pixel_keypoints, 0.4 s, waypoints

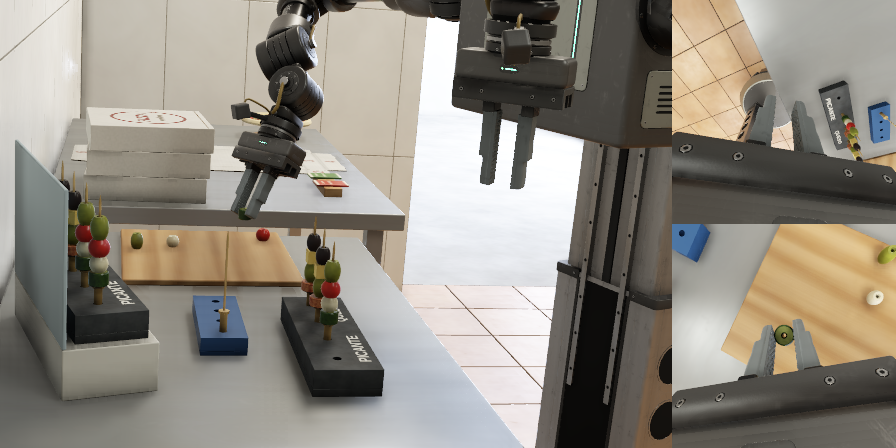R -145 -25 1688, -38 91 -17, -77 -21 60, 21. L 168 -50 1057, -8 97 24, -91 -17 39, 20. Camera 490, 7 -97 -24

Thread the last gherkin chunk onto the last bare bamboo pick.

R436363437414472437396465436 L679245500646420500684429500
